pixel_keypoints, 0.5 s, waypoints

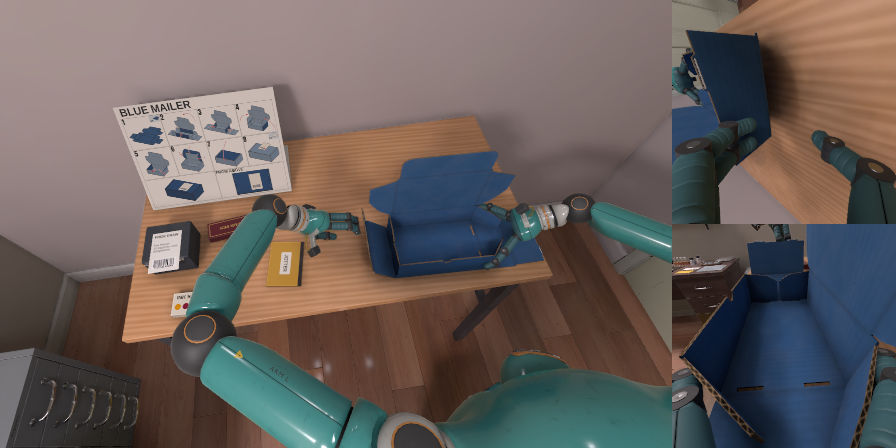R 373 31 946, -88 29 38, -6 -85 52, 126, tips 0 -87 137, 12 84 140, -12 83 141. L 18 20 916, 67 20 72, -74 31 60, 60, tips 0 39 146, 12 -38 147, -12 -38 147. Base. Camera 880, -5 -52 -85

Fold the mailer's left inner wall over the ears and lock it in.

R688496500647554500632482500t500505503i500494503m500494503 L510485488531506485553492487t500500500i500500499m500500500 B500500500
